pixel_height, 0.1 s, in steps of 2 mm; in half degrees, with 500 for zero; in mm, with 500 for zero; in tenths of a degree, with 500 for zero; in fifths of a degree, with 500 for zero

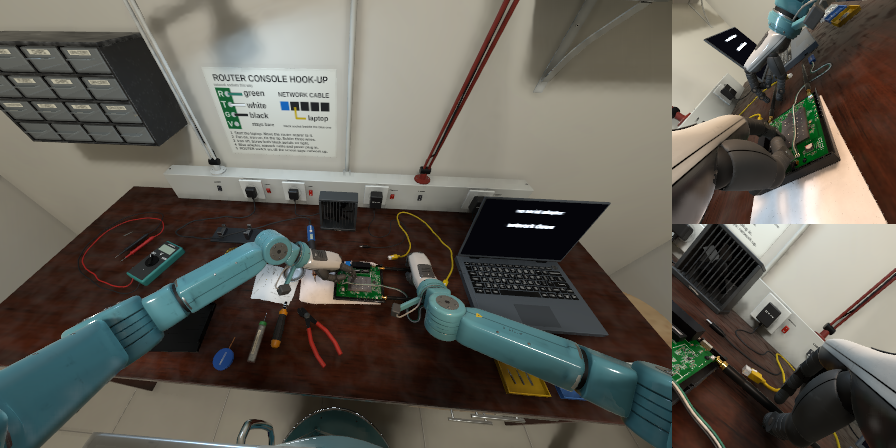R 214 571 355, 4 89 46, 7 -46 88, 5, tips 15 32 124, 16 61 125, 6 43 75. L -11 579 329, 14 99 4, -95 15 -26, 0, tips 33 -78 95, 29 -110 121, 5 -40 64. Base. Head 3 47. Camera 1343, 0 73 69, 100 0 0

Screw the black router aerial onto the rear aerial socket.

R408268385500500500497t500503500i500497500m500500499 L331278381500500501500t501500500i500503501m500500500 B500500500 E499500
